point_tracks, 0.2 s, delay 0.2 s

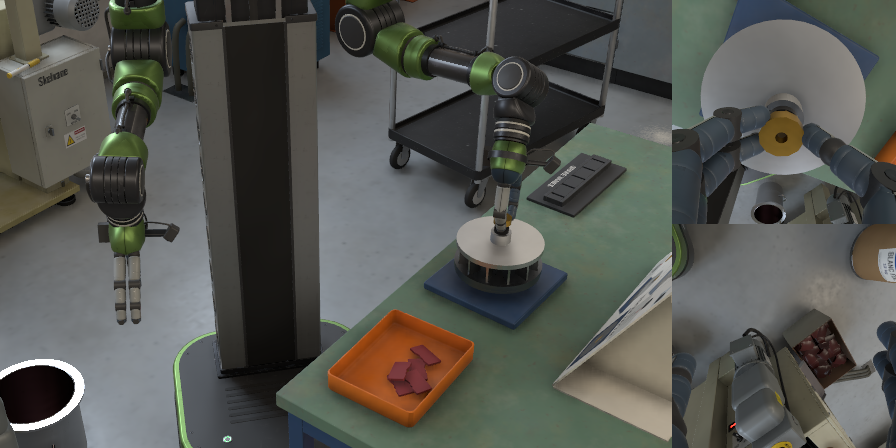R -341 123 1642, 1 95 31, 11 30 -95, 126, tips 0 -75 146, 12 74 147, -12 74 147. L 290 -11 1703, 2 83 55, -30 53 -79, 22, tips 0 20 144, 12 -18 145, -12 -20 146. Base. Camera 1084, 0 -83 -55
0: (126.0, 228.5, 1.605)
1: (135.0, 280.8, 1.711)
2: (127.6, 313.7, 1.573)
3: (0.000, -0.075, 0.146)
4: (0.012, 0.074, 0.147)
5: (-0.012, 0.074, 0.147)
10: (507.6, 156.4, 1.637)
11: (500.1, 222.9, 1.687)
12: (504.2, 210.1, 1.720)
13: (0.000, 0.020, 0.144)
14: (0.012, -0.018, 0.145)
15: (-0.012, -0.020, 0.146)
base: (0.000, 0.000, 0.000)

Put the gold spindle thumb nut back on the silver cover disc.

0: (126.2, 228.3, 1.605)
1: (135.2, 280.7, 1.711)
2: (127.7, 313.5, 1.573)
10: (507.4, 156.3, 1.639)
11: (495.3, 218.5, 1.700)
12: (507.8, 214.5, 1.710)
13: (0.000, 0.007, 0.140)
14: (0.012, -0.011, 0.143)
15: (-0.012, -0.008, 0.142)
